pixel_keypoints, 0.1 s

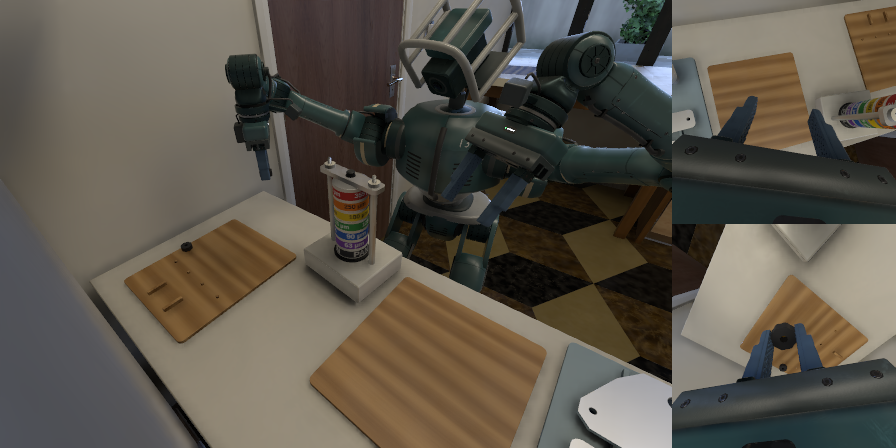R -163 -121 729, 5 81 58, 17 57 -80, 27. L 189 -29 454, -50 81 31, -40 -53 75, 63. Base. Camera 573, -4 -81 -59

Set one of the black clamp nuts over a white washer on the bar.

R435323450441402448448411464 L687356501
